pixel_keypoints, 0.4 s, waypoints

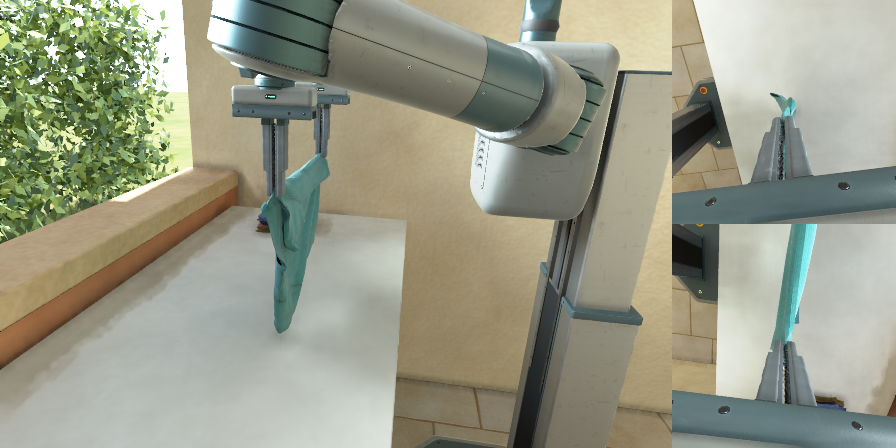R -37 -179 1128, -3 95 32, -99 -8 15, 4. L -102 -60 770, -3 95 31, -99 -8 15, 4. Base. Camera 1339, 3 -95 -32

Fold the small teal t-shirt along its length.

R485317500490391499478389500 L439336498434443499444444500 B500500500
